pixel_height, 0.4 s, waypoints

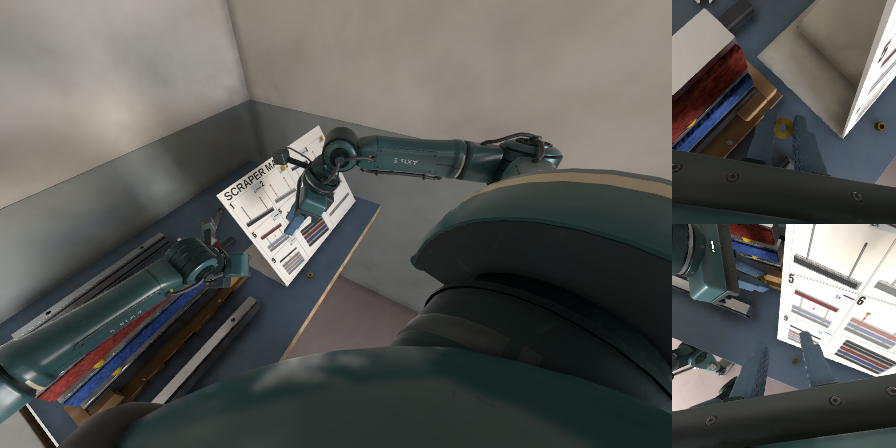R -101 388 386, -53 85 -2, -5 0 100, 34. L -244 512 347, -2 86 50, 100 0 4, 19. Base. Camera 605, 0 71 70, 100 0 0

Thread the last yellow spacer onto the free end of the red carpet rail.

R275240202505483500512 L202264171500501499495 B500500500
